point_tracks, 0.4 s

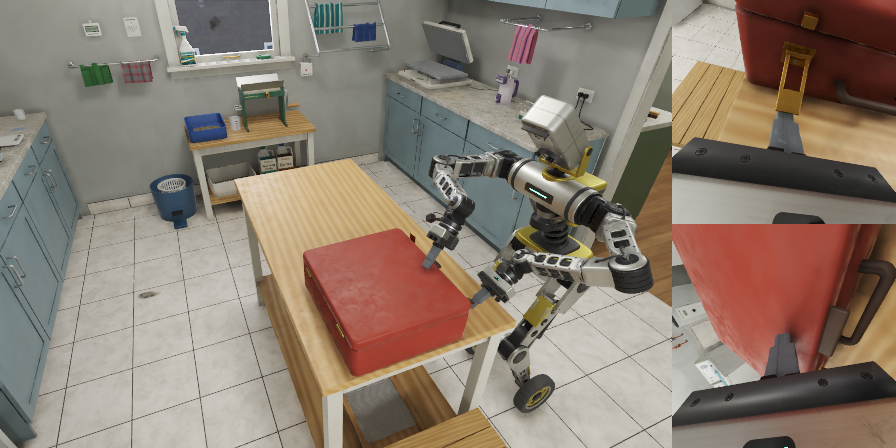R 283 125 1266, -49 87 8, 59 26 77, 0. L 428 250 1283, -76 65 6, -38 -51 77, 0. Base. Camera 1818, -1 -83 -56
0: (446.0, 229.8, 1.257)
1: (424.9, 262.7, 1.259)
2: (427.5, 263.9, 1.274)
10: (501.2, 278.3, 1.276)
11: (469.2, 300.6, 1.291)
12: (473.3, 304.8, 1.275)
base: (0.000, 0.000, 0.000)

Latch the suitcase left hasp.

0: (445.6, 231.3, 1.259)
1: (424.6, 264.2, 1.262)
2: (427.3, 265.3, 1.277)
10: (503.1, 275.4, 1.271)
11: (470.7, 297.4, 1.284)
12: (474.8, 301.6, 1.268)
